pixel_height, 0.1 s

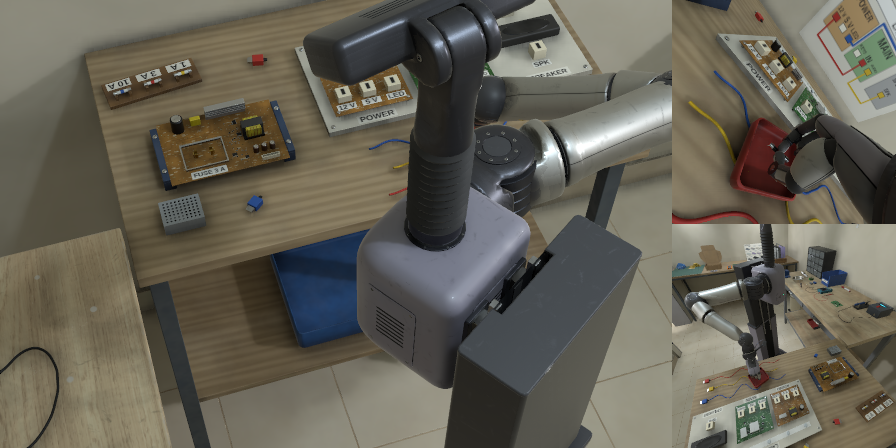R 168 1338 1205, 0 100 0, -29 0 96, 0, tips 15 31 90, 16 44 92, 5 38 53, -9 36 47. Base. Camera 1365, -2 80 61, 100 2 0

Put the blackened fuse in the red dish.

R450142005500499500500t501506497i501495497m500500500r500500500 B500500500
